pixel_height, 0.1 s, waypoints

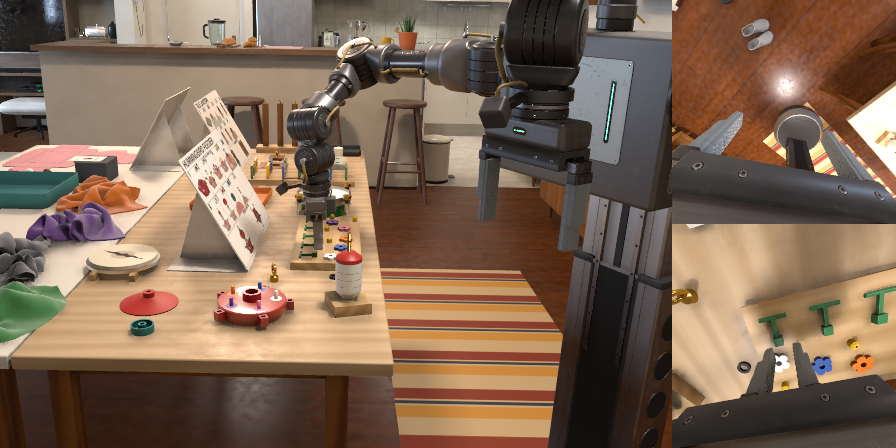R -33 542 1530, 5 100 0, 2 0 100, 25. L 216 228 717, 0 100 0, -52 0 85, 110. Base. Camera 597, 0 31 95, 100 -2 0

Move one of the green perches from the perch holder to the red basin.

R314244049 L525223369 B500500501
